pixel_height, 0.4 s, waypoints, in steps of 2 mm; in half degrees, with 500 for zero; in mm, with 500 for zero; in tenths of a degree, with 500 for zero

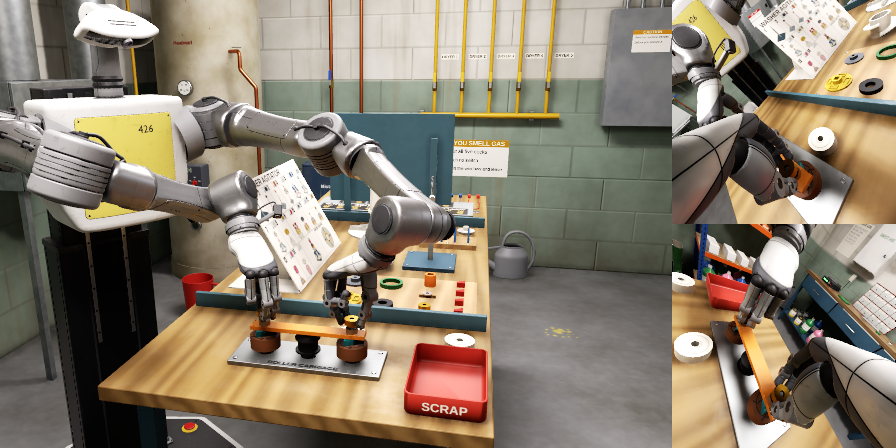R -140 447 1032, 0 100 0, 42 0 -91, 22, tips 15 30 135, 26 68 136, 7 69 136, -11 43 71. L 24 448 990, -1 100 0, 77 0 -64, 22, tips 15 -31 134, 26 -70 136, 7 -69 136, -11 -43 71. Base. Camera 1324, 0 26 96, 100 1 0

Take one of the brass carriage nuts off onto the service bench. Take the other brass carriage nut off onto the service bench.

R263308438500420500482t502525491i498488496m499487494r500500496 L351317438500420500481t502475491i498511496m499511494r500500496 B500500500
